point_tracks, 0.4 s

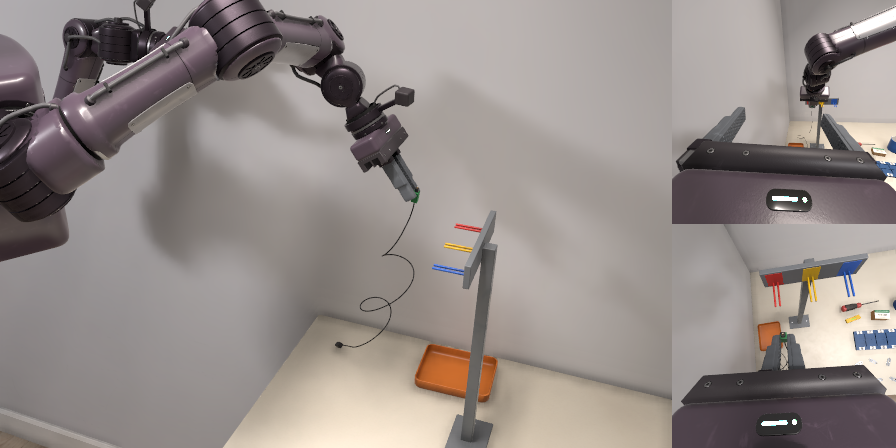R 123 -55 1220, 53 82 21, -40 47 -79, 9. L -200 -298 1313, 97 17 -15, -22 61 -76, 110. Camera 987, 0 -88 -48
0: (371.1, 129.2, 1.195)
1: (411.5, 186.2, 1.231)
2: (405.9, 193.7, 1.209)
10: (161.4, 48.7, 1.331)
11: (211.4, 74.0, 1.264)
12: (235.8, 42.2, 1.363)

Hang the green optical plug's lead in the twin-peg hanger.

0: (386.6, 128.1, 1.195)
1: (433.4, 181.9, 1.219)
2: (430.3, 186.8, 1.203)
10: (161.6, 48.7, 1.332)
11: (211.5, 74.1, 1.264)
12: (235.9, 42.2, 1.363)
